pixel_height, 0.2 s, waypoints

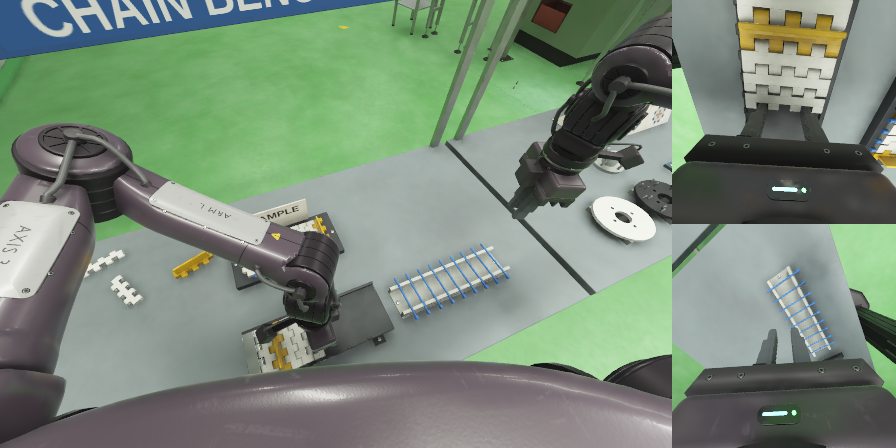R 365 424 328, 0 100 0, -9 0 -100, 19. L -41 611 137, 0 100 0, -37 0 93, 48. Base. Camera 671, 0 83 56, 100 0 0

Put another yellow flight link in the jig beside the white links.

L317329060500500500502 B500500500
